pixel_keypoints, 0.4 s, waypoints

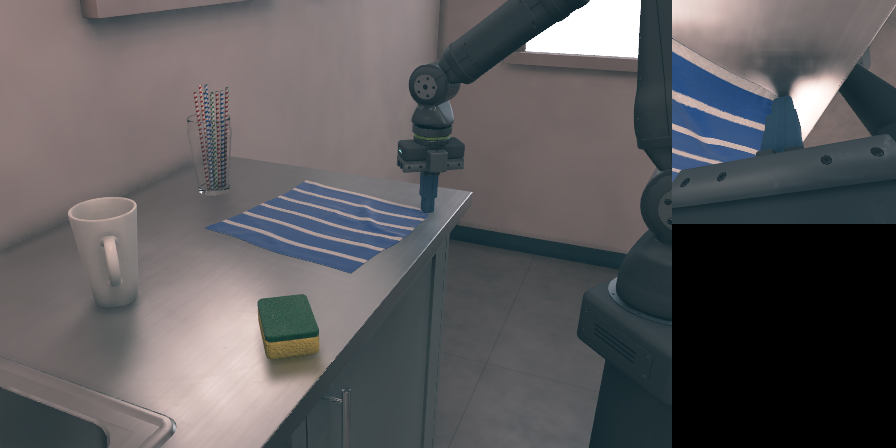R 169 -35 1190, 0 92 39, 98 -7 17, 0. Camera 446, 0 -92 -39

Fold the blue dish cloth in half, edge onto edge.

R589370500580465500590464500
